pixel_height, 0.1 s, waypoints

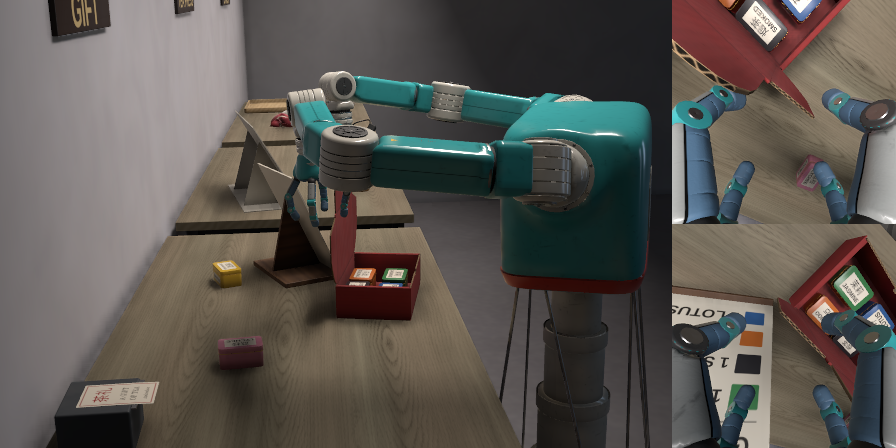R 7 427 2007, 5 99 -9, -18 -8 -98, 81, tips 0 -48 123, 47 0 123, 0 47 123, -47 0 123. L -45 431 1713, 8 100 5, 98 -7 -18, 82, tips 0 48 123, 48 0 123, 0 -48 123, -48 0 123. Base. Camera 665, -1 26 97, 100 3 0

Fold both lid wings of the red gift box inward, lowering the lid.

R344179238500501500499t500500500i500500500m500500500r500500500 L319212233500500500501t500500500i500500500m500500500r500500500 B500500500
